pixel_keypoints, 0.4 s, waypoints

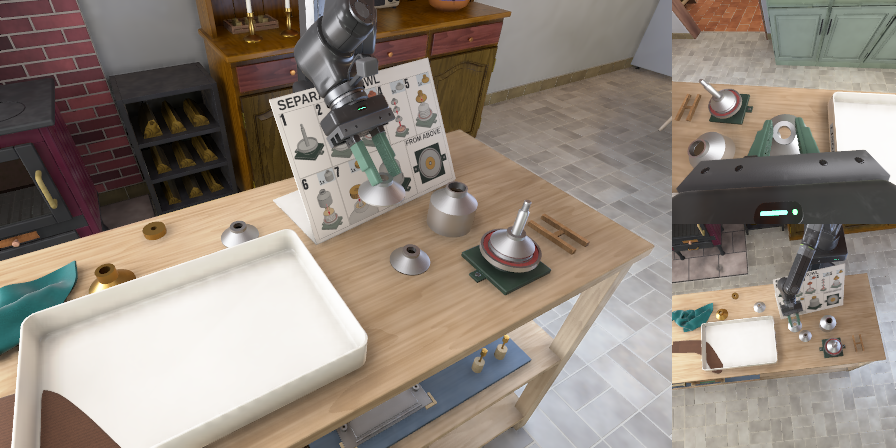R 78 -83 658, 45 89 1, -79 40 -47, 31. Base. Camera 574, 0 -77 -64

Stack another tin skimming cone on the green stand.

R605319490649402510640418508 B500500500
